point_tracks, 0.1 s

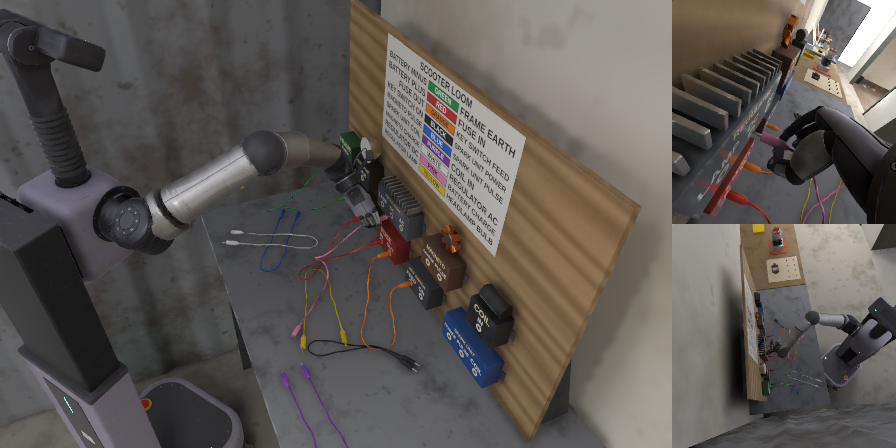R 107 -5 1351, 45 59 67, 28 62 -74, 2, tips 15 27 90, 15 47 92, 6 37 55, -8 36 49. Base. Camera 1062, 0 -76 -65
0: (357.0, 191.1, 1.271)
1: (375.6, 218.4, 1.359)
2: (378.5, 223.8, 1.343)
3: (0.015, 0.027, 0.090)
4: (0.015, 0.047, 0.092)
5: (0.006, 0.037, 0.055)
6: (-0.008, 0.036, 0.049)
base: (0.000, 0.000, 0.000)

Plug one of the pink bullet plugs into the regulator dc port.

0: (358.8, 190.6, 1.273)
1: (377.3, 218.2, 1.360)
2: (380.0, 223.0, 1.345)
3: (0.015, 0.030, 0.089)
4: (0.015, 0.044, 0.090)
5: (0.006, 0.037, 0.056)
